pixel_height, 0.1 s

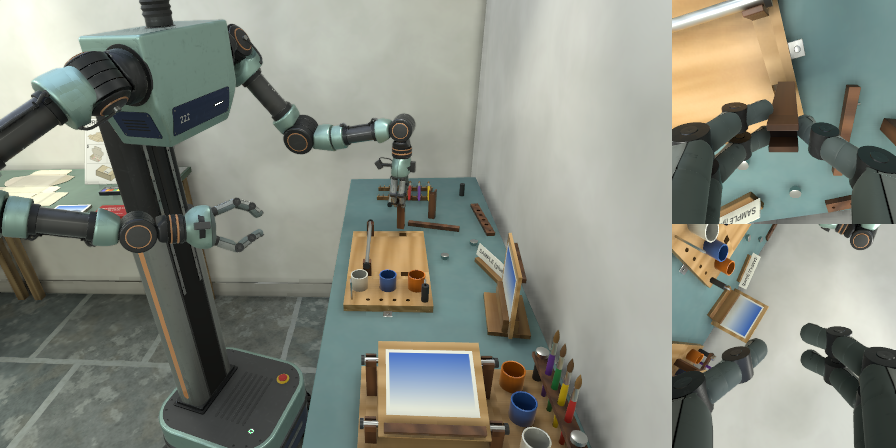R -204 457 858, 90 19 39, -4 -85 52, 26, tips 0 -22 146, 12 21 147, -12 21 147. L 167 627 1276, -1 100 -3, 40 3 92, 15, tips 0 16 145, 12 -16 146, -12 -15 147. Base. Camera 767, -3 48 88, 100 6 0

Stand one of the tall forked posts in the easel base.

R254222310500500500501t500500500i500500500m500500500 L401204129499478500485t500475486i500520491m500522490 B500500500
